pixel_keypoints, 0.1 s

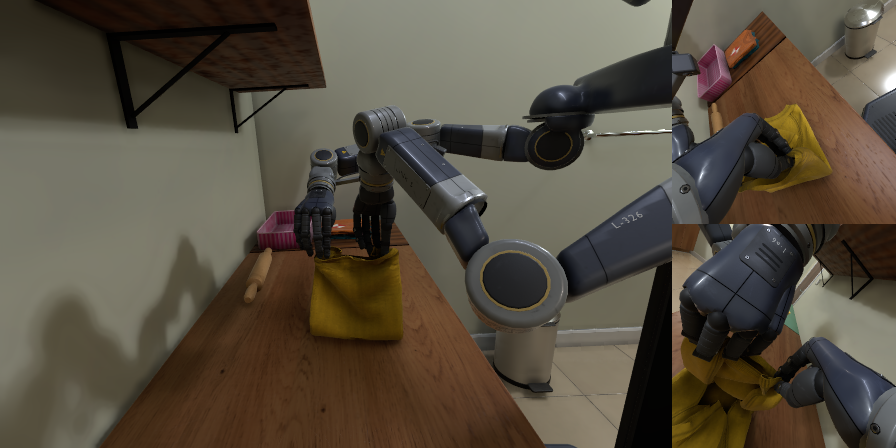R -24 55 630, 2 100 -9, -12 -8 -99, 0, tips 15 38 124, 22 51 126, 7 50 125, -13 47 121, -28 49 109. L 96 51 619, 6 100 1, 1 1 -100, 0, tips 14 -40 125, 19 -55 125, 5 -54 126, -13 -48 122, -28 -50 109. Base. Camera 394, -5 -96 -27

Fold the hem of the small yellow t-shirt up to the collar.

R487453542489537537487536538t505537479i497476488m498489494r500501501l500501500 L542448543547535538545534537t506458476i500521490m500513494r500499500l500500500 B500500500
